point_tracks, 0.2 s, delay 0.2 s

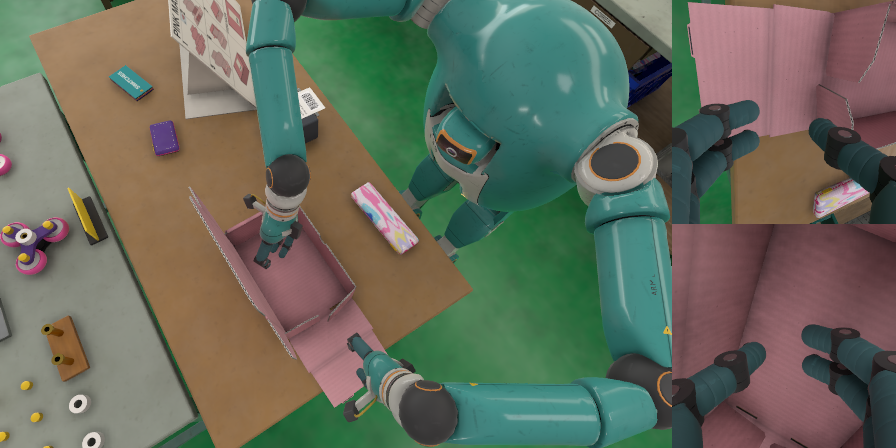R -133 67 859, -23 63 74, 48 -59 65, 24, tips 0 -21 146, 12 20 147, -12 20 146. L 44 242 733, -30 3 95, -48 -87 -13, 33, tips 0 26 146, 12 -25 147, -12 -25 147. Base. Camera 1678, 5 -41 -91
0: (278.9, 218.4, 0.770)
1: (265.5, 261.7, 0.845)
2: (277.7, 248.3, 0.873)
3: (0.000, -0.021, 0.146)
4: (0.012, 0.020, 0.147)
5: (-0.012, 0.020, 0.146)
10: (388.0, 380.5, 0.619)
11: (352.6, 345.5, 0.730)
12: (366.7, 370.0, 0.737)
13: (0.000, 0.026, 0.146)
14: (0.012, -0.025, 0.147)
15: (-0.012, -0.025, 0.147)
base: (0.000, 0.000, 0.000)

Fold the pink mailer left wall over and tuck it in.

0: (279.6, 226.2, 0.803)
1: (266.3, 267.7, 0.876)
2: (278.0, 254.6, 0.905)
5: (-0.012, 0.020, 0.147)
10: (399.1, 400.7, 0.626)
11: (362.4, 362.9, 0.737)
12: (376.3, 387.2, 0.744)
13: (0.000, 0.025, 0.146)
14: (0.012, -0.024, 0.147)
